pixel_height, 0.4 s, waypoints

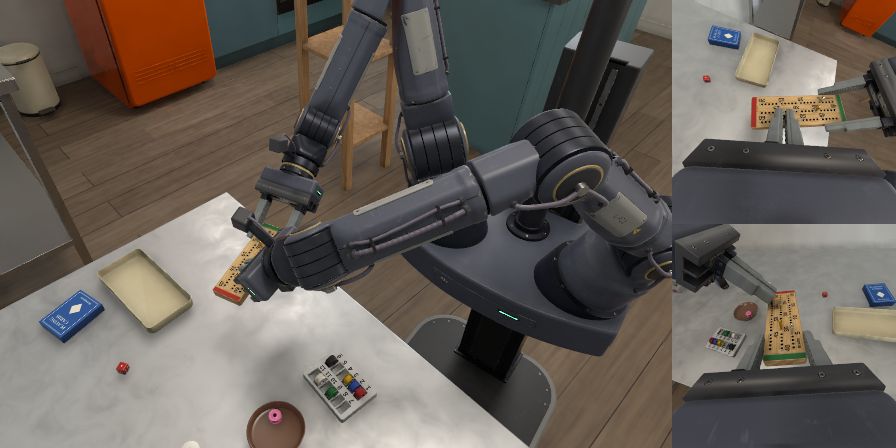R -118 631 618, -38 53 -76, -88 5 47, 55. L -139 613 533, -52 68 51, 57 -16 80, 3. Camera 799, 0 69 72, 100 0 0

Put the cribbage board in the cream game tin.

R267237169499500500490 L249269180500500500497
